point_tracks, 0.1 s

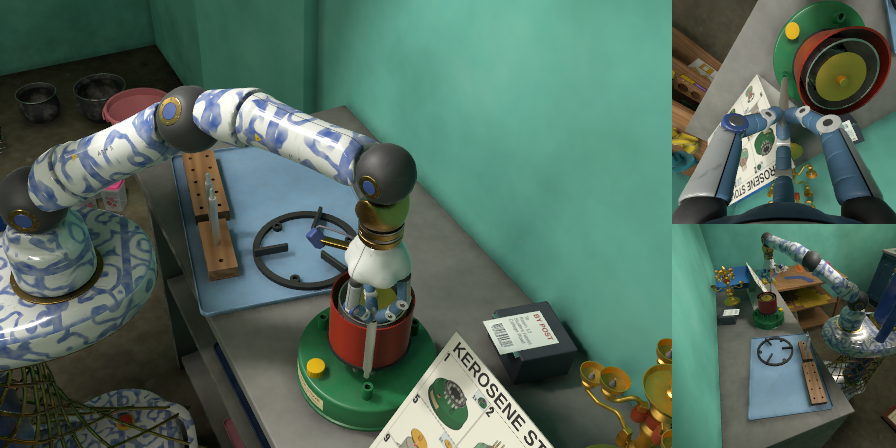R 54 126 1008, -3 74 67, 76 -42 50, 3, tips 0 -10 146, 7 5 146, -9 4 146. Base. Camera 1052, 4 -74 -68
0: (377.9, 250.7, 0.928)
1: (366.3, 314.0, 1.002)
2: (378.1, 306.3, 1.014)
3: (0.000, -0.010, 0.146)
4: (0.007, 0.005, 0.146)
5: (-0.009, 0.004, 0.146)
base: (0.000, 0.000, 0.000)

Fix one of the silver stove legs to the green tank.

0: (379.1, 255.9, 0.934)
1: (369.6, 318.1, 1.009)
2: (379.8, 311.5, 1.019)
3: (0.000, 0.002, 0.140)
4: (-0.007, -0.003, 0.137)
5: (0.006, -0.005, 0.136)
